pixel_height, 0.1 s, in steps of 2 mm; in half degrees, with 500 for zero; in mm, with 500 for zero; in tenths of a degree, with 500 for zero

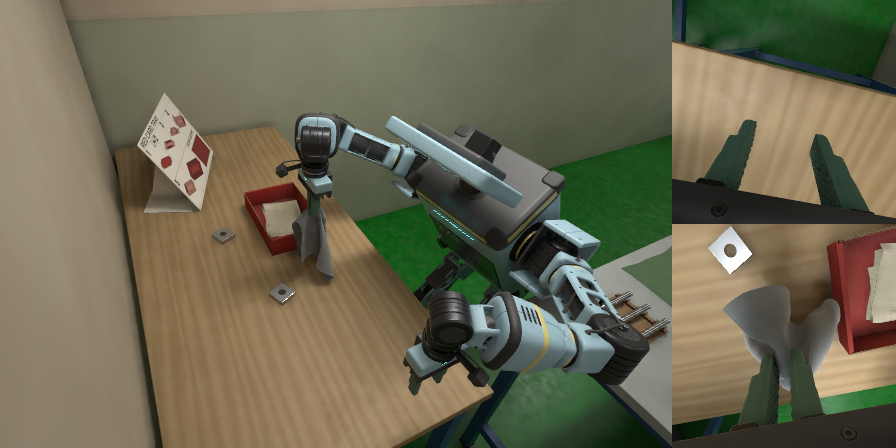R -21 660 865, 0 100 0, -46 0 89, 11. L 229 746 423, 1 100 0, -89 1 -46, 49. Base. Camera 1688, 4 63 77, 100 -6 0

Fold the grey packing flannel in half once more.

R306204511500500500495 L424381470 B500500500
